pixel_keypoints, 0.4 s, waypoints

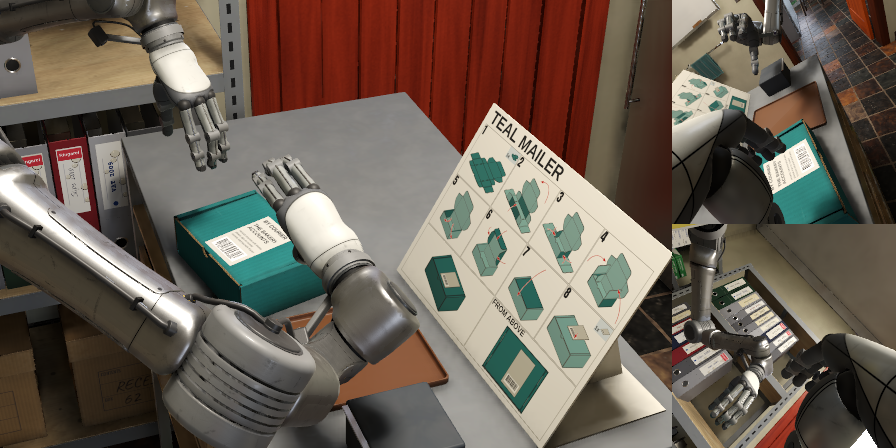R -66 -12 1397, -27 -16 95, -41 -87 -26, 100, tips 9 -7 133, 25 109 135, 6 109 135, -11 110 132. L -229 -119 1649, 0 84 55, -62 -43 66, 104, tips 9 10 133, 25 -111 135, 7 -112 135, -12 -113 131. Base. Camera 1864, 0 -83 -55

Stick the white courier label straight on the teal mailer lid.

R471507500467547500427421500t499497499i500504499m500504500r500503500 L341273501t500500500i500499499m500499500r500499500 B500500500
